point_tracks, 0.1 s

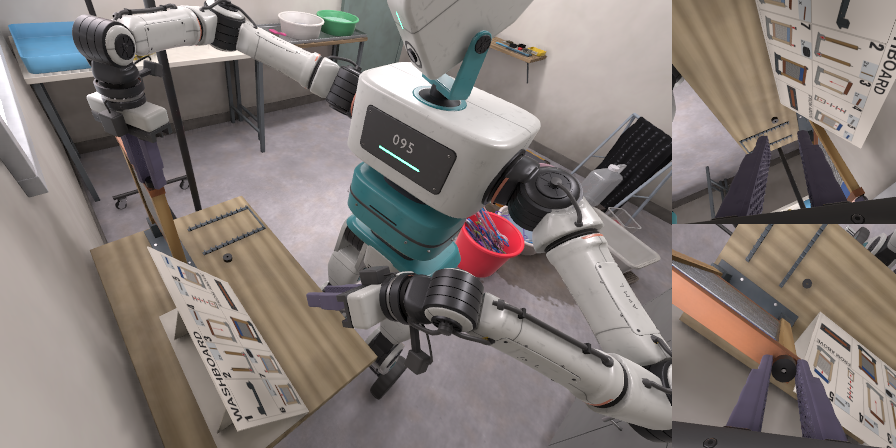R -382 -94 660, -14 70 70, 91 36 -18, 27. L -24 131 580, -65 15 75, -73 15 -66, 32. Base. Camera 832, 13 -70 -71
0: (133.0, 124.8, 0.576)
1: (141.9, 173.9, 0.665)
2: (160.1, 181.5, 0.656)
10: (369.4, 296.4, 0.490)
11: (310.5, 299.4, 0.563)
12: (332.1, 290.8, 0.597)
base: (0.000, 0.000, 0.000)

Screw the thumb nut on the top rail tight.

0: (132.6, 123.9, 0.576)
1: (149.0, 174.7, 0.664)
2: (152.4, 179.8, 0.655)
10: (369.7, 296.6, 0.490)
11: (310.7, 299.6, 0.563)
12: (332.3, 290.9, 0.597)
